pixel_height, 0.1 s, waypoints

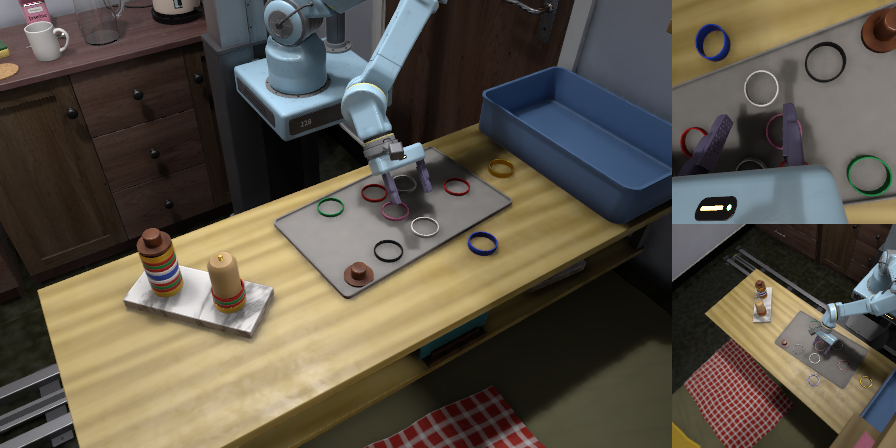R 109 706 840, 33 75 -58, -87 0 -49, 62. Base. Camera 775, -1 68 74, 100 2 0

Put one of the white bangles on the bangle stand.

R402203057500501500500 B500500500
